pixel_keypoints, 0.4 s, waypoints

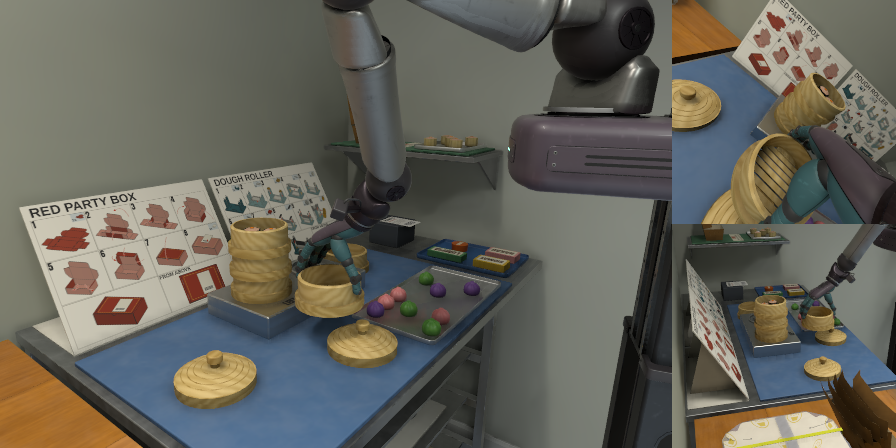R -15 109 885, -1 97 26, -81 -16 57, 96, tips 15 -18 119, 21 112 120, 4 111 123, -12 107 121, -28 105 102. Base. Camera 471, 1 -97 -26

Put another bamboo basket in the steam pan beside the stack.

R492469630514560630471542621t498506501i500493502m500494501r500496501l500499501
